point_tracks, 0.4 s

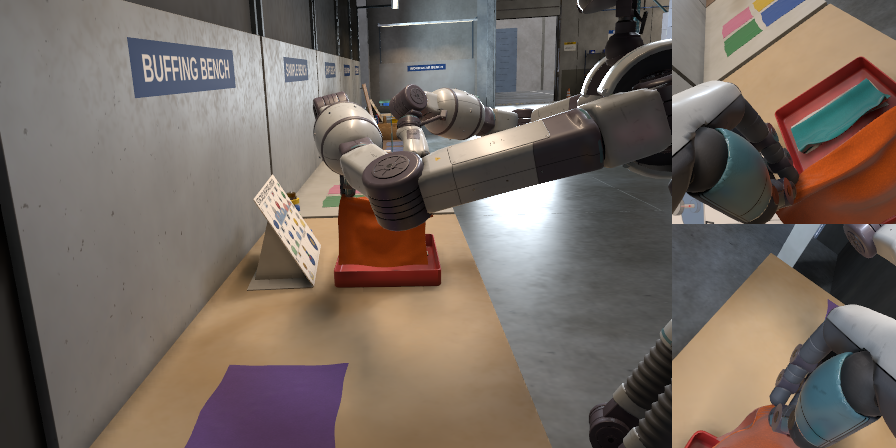R 224 -95 1617, 6 97 24, -10 24 -96, 0, tips 23 51 152, 30 70 154, 6 72 154. L 35 -92 1634, 5 97 24, -10 24 -96, 0, tips 21 -54 151, 29 -67 154, 6 -66 153. Base. Camera 586, -5 -97 -24
0: (417.0, 143.1, 1.588)
1: (418.0, 186.9, 1.627)
2: (418.2, 188.3, 1.607)
3: (0.023, 0.051, 0.152)
4: (0.030, 0.070, 0.154)
5: (0.006, 0.072, 0.154)
10: (345.8, 145.3, 1.605)
11: (347.6, 190.1, 1.624)
12: (348.2, 188.7, 1.643)
13: (0.021, -0.054, 0.151)
14: (0.029, -0.067, 0.154)
15: (0.006, -0.066, 0.153)
base: (0.000, 0.000, 0.000)

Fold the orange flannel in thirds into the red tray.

0: (416.1, 140.6, 1.650)
1: (417.3, 182.7, 1.689)
2: (417.5, 184.1, 1.670)
3: (0.023, 0.062, 0.148)
4: (0.030, 0.062, 0.150)
5: (0.006, 0.068, 0.153)
10: (348.0, 142.8, 1.668)
11: (349.5, 185.9, 1.687)
12: (350.0, 184.6, 1.707)
13: (0.024, -0.064, 0.147)
14: (0.029, -0.059, 0.151)
15: (0.006, -0.064, 0.152)
